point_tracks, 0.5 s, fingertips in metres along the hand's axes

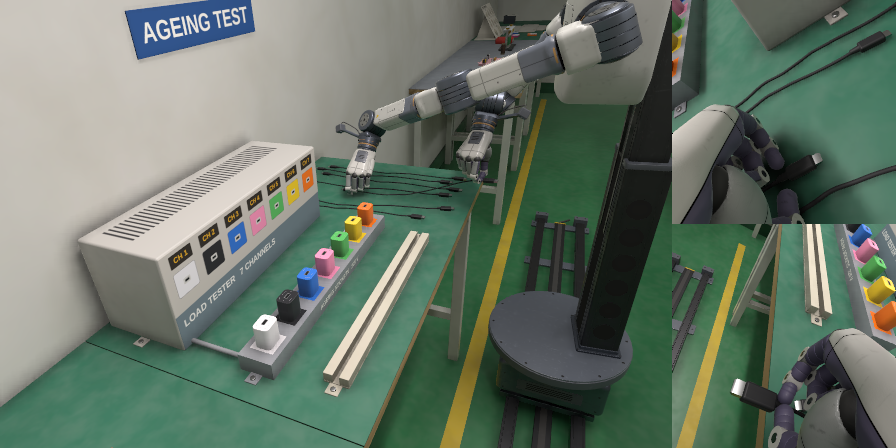R 391 -113 1238, 16 90 40, -67 40 -63, 0, tips 16 38 107, 20 52 108, 7 45 63, -10 43 56, -22 42 51. L 55 -99 1433, -5 85 53, 36 -48 80, 9, tips 17 -30 106, 18 -64 107, 6 -43 74, -10 -40 66, -21 -39 60. Base. Camera 608, -7 -87 -49
0: (477.0, 138.7, 1.189)
1: (480.1, 180.4, 1.244)
2: (476.6, 182.9, 1.232)
3 thumb: (0.016, 0.038, 0.107)
4 index: (0.020, 0.052, 0.108)
5 middle: (0.007, 0.045, 0.063)
6 ring: (-0.010, 0.043, 0.056)
7 little: (-0.022, 0.042, 0.051)
10: (355.1, 156.5, 1.370)
11: (353.9, 189.7, 1.445)
12: (350.9, 193.6, 1.422)
13 thumb: (0.017, -0.030, 0.106)
14 index: (0.018, -0.064, 0.107)
15 middle: (0.006, -0.043, 0.074)
16 ring: (-0.010, -0.040, 0.066)
17 little: (-0.021, -0.039, 0.060)
base: (0.000, 0.000, 0.000)

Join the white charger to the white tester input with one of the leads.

0: (476.8, 138.8, 1.190)
1: (479.9, 180.4, 1.244)
2: (476.4, 182.9, 1.232)
3 thumb: (0.019, 0.049, 0.100)
4 index: (0.021, 0.041, 0.101)
6 ring: (-0.011, 0.043, 0.056)
7 little: (-0.022, 0.042, 0.050)
10: (354.9, 157.0, 1.371)
11: (353.5, 190.7, 1.443)
12: (351.2, 193.6, 1.425)
13 thumb: (0.017, -0.034, 0.106)
14 index: (0.018, -0.058, 0.108)
15 middle: (0.006, -0.044, 0.075)
17 little: (-0.021, -0.039, 0.059)
